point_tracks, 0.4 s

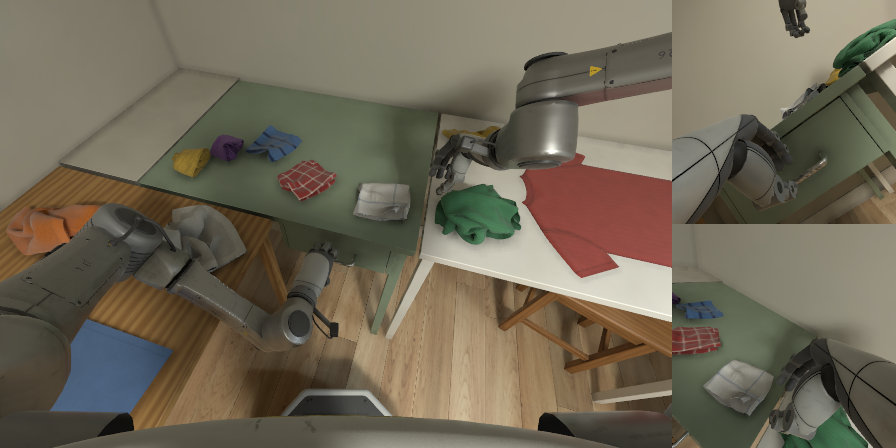R 220 -93 618, -26 56 79, 8 -80 59, 34, tips 14 25 134, 25 76 135, 7 76 135, -11 76 131. L -16 103 766, 18 0 98, -23 97 5, 23, tips 15 -31 134, 25 -70 136, 6 -70 136, -11 -71 132. Base. Head 0 53. Camera 1395, 0 -59 -80
0: (473.9, 134.5, 0.523)
1: (439.7, 188.6, 0.602)
2: (436.5, 170.5, 0.634)
3: (0.014, 0.025, 0.134)
4: (0.025, 0.076, 0.135)
5: (0.007, 0.076, 0.135)
6: (-0.011, 0.076, 0.131)
10: (318.0, 269.3, 0.648)
11: (327.0, 269.9, 0.767)
12: (330.7, 254.2, 0.765)
13: (0.015, -0.031, 0.134)
14: (0.025, -0.070, 0.136)
15: (0.006, -0.070, 0.136)
16: (-0.011, -0.071, 0.132)
base: (0.000, 0.000, 0.000)
head: (0.000, 0.930)

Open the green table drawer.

0: (473.8, 134.3, 0.523)
1: (439.7, 188.5, 0.602)
2: (436.5, 170.4, 0.634)
3: (0.014, 0.026, 0.134)
5: (0.007, 0.077, 0.136)
6: (-0.011, 0.076, 0.132)
10: (318.7, 269.3, 0.653)
11: (327.3, 269.7, 0.773)
12: (331.0, 254.0, 0.771)
13: (0.015, -0.031, 0.135)
14: (0.025, -0.071, 0.136)
16: (-0.012, -0.071, 0.132)
head: (0.001, 0.931)
